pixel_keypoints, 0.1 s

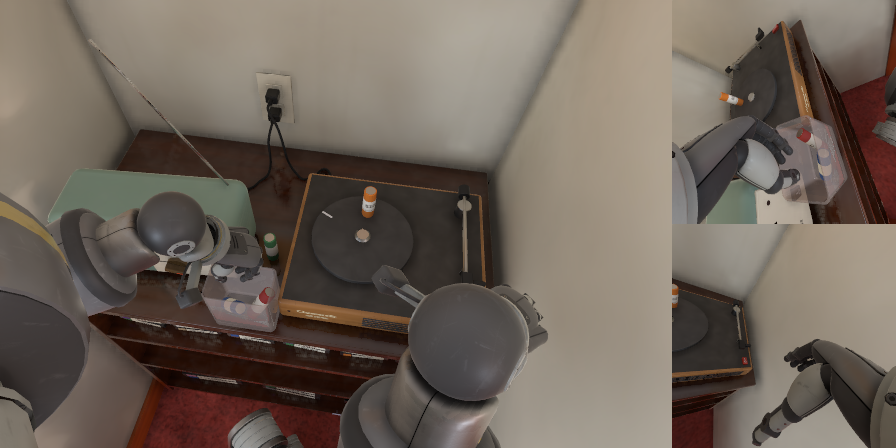R 152 120 465, -2 56 83, 81 -48 35, 81, tips 13 -10 103, 18 89 104, 3 90 105, -11 90 102, -24 88 86. L -160 81 670, -36 47 81, -88 13 -47, 17, tips 13 -24 104, 18 -55 106, 3 -51 105, -11 -47 102, -23 -49 92. Camera 741, 2 -56 -83

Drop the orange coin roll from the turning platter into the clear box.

R678590500 L412526500382581496413571505t500508500i500493499m500490500r500490500l500489500
